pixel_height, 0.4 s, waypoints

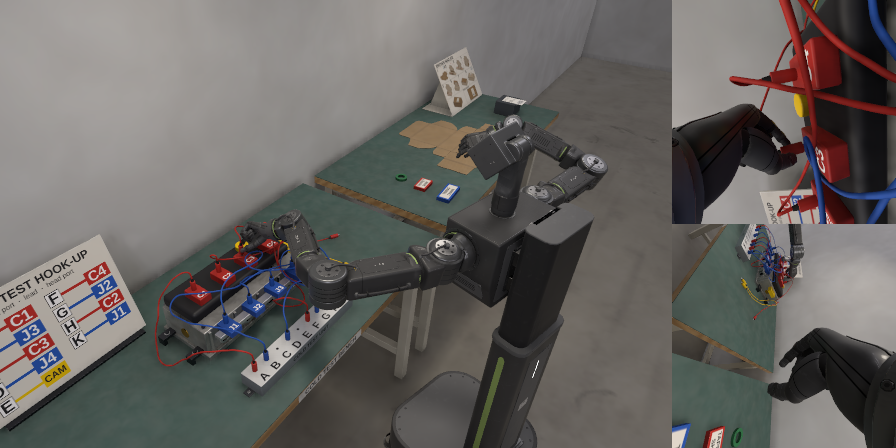R 472 863 1658, -41 81 41, -86 -20 -46, 15, tips 12 20 105, 13 59 105, 6 36 62, -8 34 55, -18 32 50. L -277 943 1207, -75 57 -33, 44 5 -90, 3, tips 12 -28 104, 13 -50 105, 5 -37 52, -8 -36 47, -18 -35 43. Base. Camera 1137, 0 58 82, 100 -1 0

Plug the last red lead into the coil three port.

R461155274500500500501i500500500m500500500r500500500l500500500 L242248190500500498497t505482493i503517493m500500500r500500500l501502502 B500500500
